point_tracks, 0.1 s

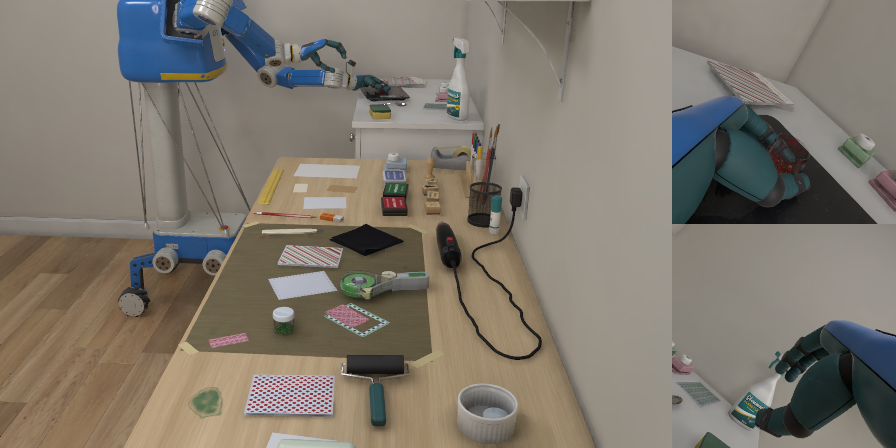R 4 -564 2399, 78 52 35, 60 -77 -21, 45, tips 15 17 124, 21 76 126, 5 77 126. L 203 -541 2743, 90 41 -14, -30 37 -88, 10, tips 18 -27 124, 17 -59 124, 7 -46 61. Base. Camera 693, 0 -92 -38
0: (308.9, 40.3, 2.357)
1: (330.6, 68.8, 2.406)
2: (341.8, 53.7, 2.392)
3: (0.015, 0.017, 0.124)
4: (0.021, 0.076, 0.126)
5: (0.005, 0.077, 0.126)
10: (358.5, 76.1, 2.760)
11: (384.8, 88.2, 2.730)
12: (386.6, 86.7, 2.757)
13: (0.018, -0.027, 0.124)
14: (0.017, -0.059, 0.124)
15: (0.007, -0.046, 0.061)
base: (0.000, 0.000, 0.000)

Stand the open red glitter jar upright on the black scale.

0: (309.0, 40.3, 2.357)
1: (330.7, 68.9, 2.406)
2: (341.9, 53.7, 2.392)
3: (0.016, 0.016, 0.124)
5: (0.005, 0.076, 0.125)
10: (358.5, 76.0, 2.760)
11: (384.1, 88.7, 2.719)
12: (387.4, 86.0, 2.767)
13: (0.015, -0.009, 0.124)
14: (0.016, -0.084, 0.125)
15: (0.007, -0.044, 0.074)
